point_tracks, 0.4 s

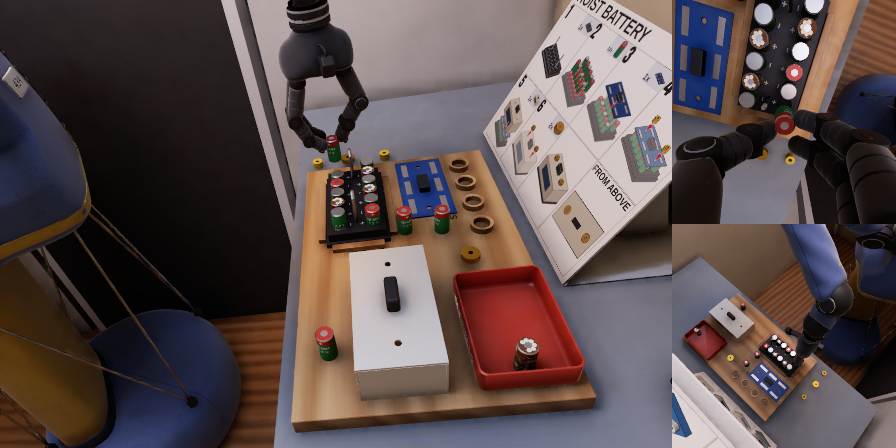R -10 -152 775, 15 75 64, -97 25 -7, 14, tips 0 -19 176, 15 19 178, -15 16 177. Base. Camera 515, -15 -76 -64
0: (316.5, 63.0, 0.698)
1: (338.8, 130.3, 0.776)
2: (319.2, 135.0, 0.774)
3: (0.000, -0.019, 0.176)
4: (0.015, 0.019, 0.178)
5: (-0.015, 0.016, 0.177)
base: (0.000, 0.000, 0.000)

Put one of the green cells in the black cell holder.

0: (318.8, 75.0, 0.709)
1: (336.6, 141.1, 0.787)
2: (325.1, 144.0, 0.785)
3: (0.000, -0.016, 0.175)
4: (0.015, 0.014, 0.177)
5: (-0.015, 0.015, 0.176)
